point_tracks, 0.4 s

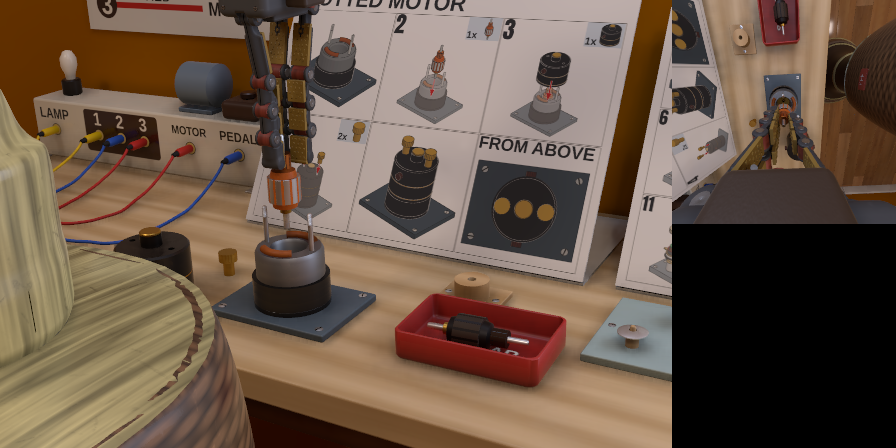R -50 -73 880, 5 94 35, -53 32 -78, 14. Camera 411, -5 -93 -36
0: (271.2, 11.4, 0.838)
1: (290.6, 138.8, 0.893)
2: (269.5, 148.0, 0.867)

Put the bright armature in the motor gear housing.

0: (274.0, 45.3, 0.848)
1: (290.7, 169.9, 0.901)
2: (274.1, 178.0, 0.880)
